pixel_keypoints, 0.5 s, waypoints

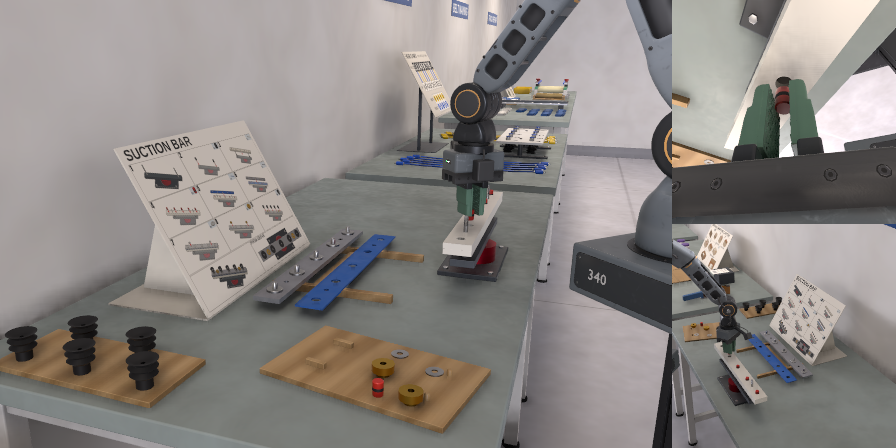R 244 -30 1165, 0 96 27, 96 -8 27, 13. Base. Camera 416, 0 -96 -27

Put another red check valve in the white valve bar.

R635387503628485505637484502 B500500500
